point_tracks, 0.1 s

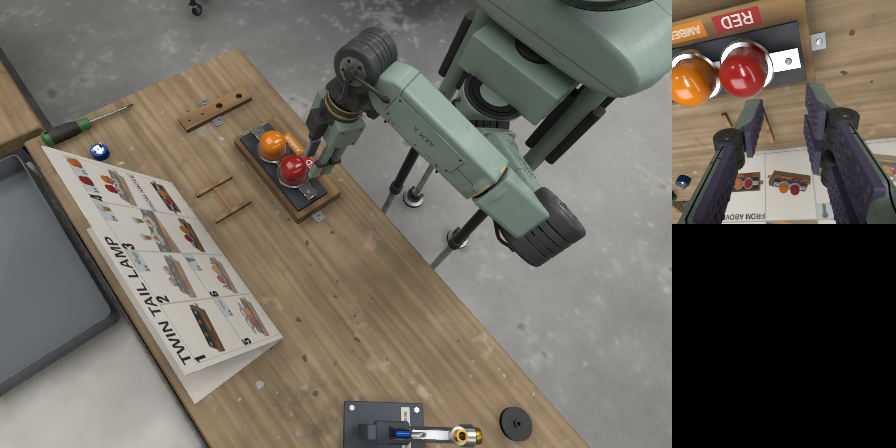R -36 -122 799, -32 43 85, 42 86 -28, 32. Camera 1714, 11 -42 -90
0: (336.0, 117.1, 0.698)
1: (310.0, 146.4, 0.807)
2: (321.4, 169.4, 0.792)

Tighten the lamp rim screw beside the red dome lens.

0: (349.5, 108.7, 0.684)
1: (304.9, 134.3, 0.781)
2: (334.0, 166.6, 0.778)
